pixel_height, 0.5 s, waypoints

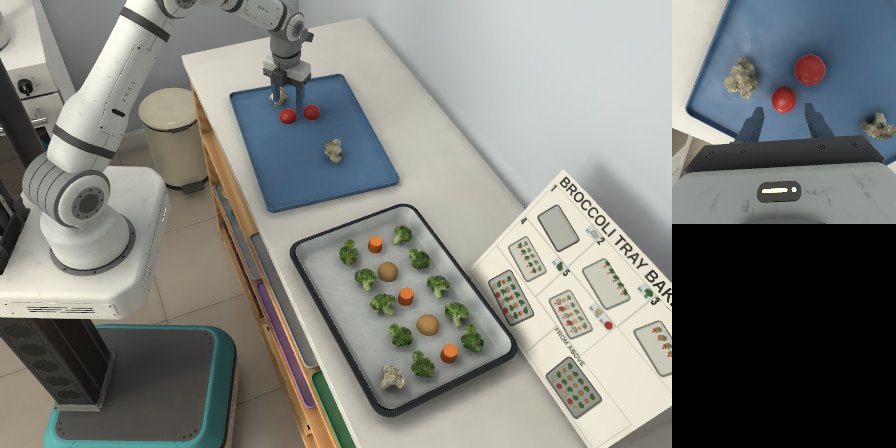R -88 966 1187, 0 100 0, 88 0 -47, 59. Base. Camera 1030, 3 78 63, 100 -4 0

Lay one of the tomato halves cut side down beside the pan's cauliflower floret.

R287112023500500500478 B499500500
